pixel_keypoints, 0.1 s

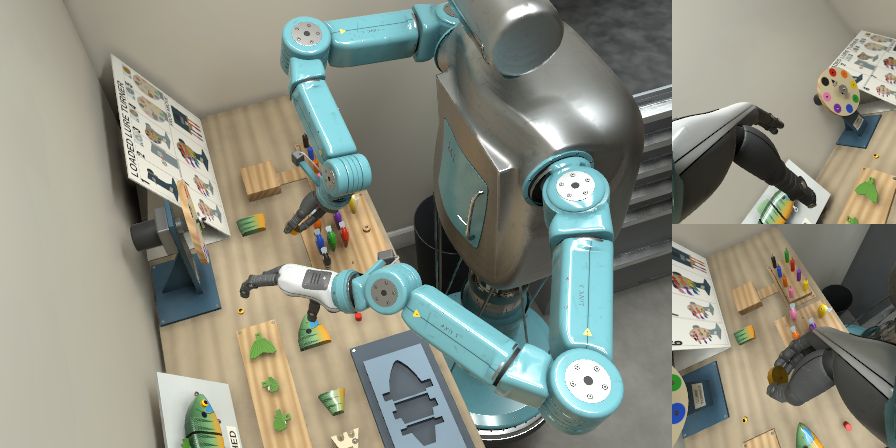R -83 4 1325, -68 61 41, 38 -18 91, 24, tips 15 26 124, 24 65 125, 6 65 125. L -90 128 1084, -44 47 76, 87 44 23, 96, tips 15 12 123, 21 -106 124, 4 -106 125. Base. Camera 1182, -8 -62 -78

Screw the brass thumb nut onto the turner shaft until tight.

R485445509434493497439491489t501516496i499493499m500491497 L474569500
